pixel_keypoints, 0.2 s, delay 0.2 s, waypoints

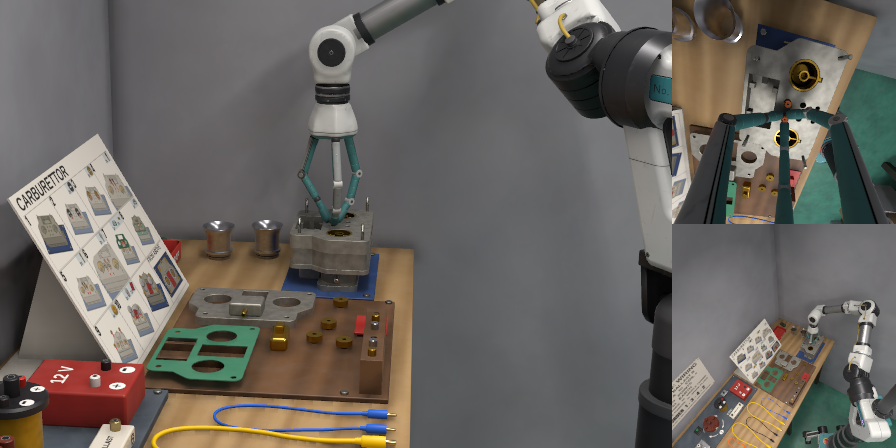R -6 -12 1956, 0 96 26, 93 10 -35, 7, tips 0 -8 199, 9 5 199, -9 6 199. Base. Camera 644, 2 -96 -28

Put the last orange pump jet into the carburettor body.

R496390500488489501504491500t500497500i503501500m498501500 B500500500
